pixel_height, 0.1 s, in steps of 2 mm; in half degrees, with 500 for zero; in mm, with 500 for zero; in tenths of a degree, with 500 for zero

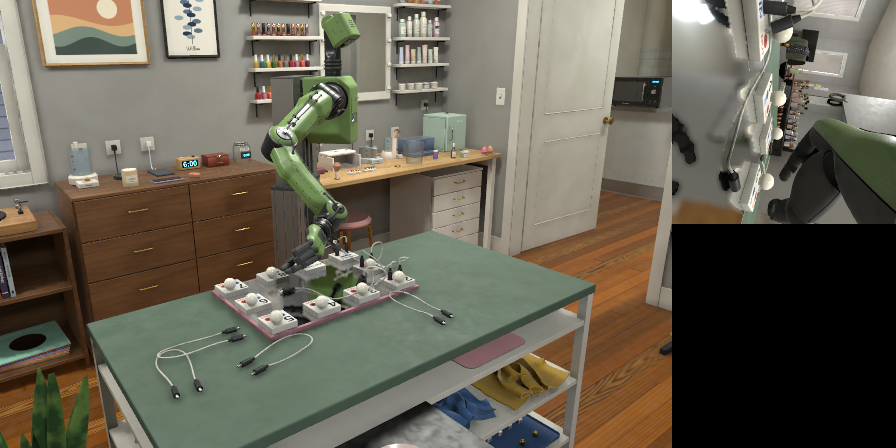R -131 499 1256, -81 45 -39, 36 -15 -92, 13, tips 15 27 124, 15 67 126, 6 43 74, -10 40 66. Base. Camera 1415, -1 29 96, 100 2 0

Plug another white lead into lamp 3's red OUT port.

R288280440509497494501t499500500i500500500m500500500r500500500 B500500500
